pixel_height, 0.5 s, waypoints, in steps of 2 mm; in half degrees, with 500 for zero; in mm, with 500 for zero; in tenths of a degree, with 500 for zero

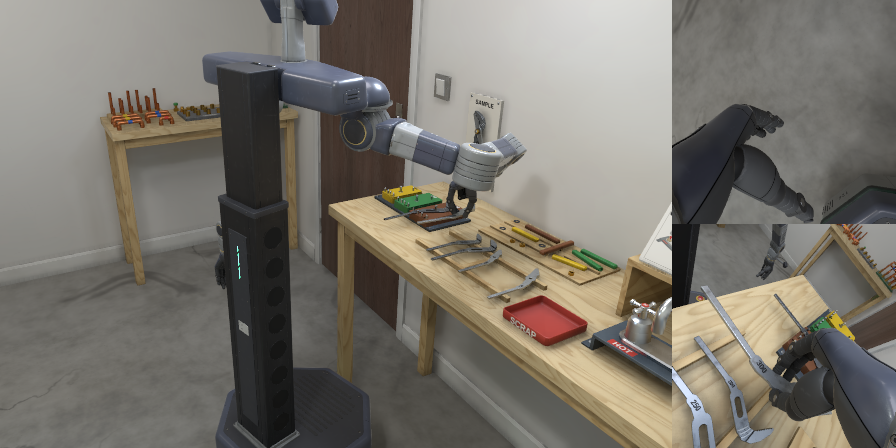R 359 663 1556, -1 100 0, -78 -1 63, 14, tips 15 32 124, 24 61 125, 6 61 125, -10 43 56, -22 42 51. L -376 1115 1924, 26 88 -40, 49 -48 -73, 96, tips 15 12 123, 21 -106 124, 4 -106 125, -13 -107 122, -28 -104 102. Base. Camera 1612, 0 41 91, 100 0 0

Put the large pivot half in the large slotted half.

R436198472501500501486t502517494i499492497m499491496r500500500l501500500 L235283248 B500500500
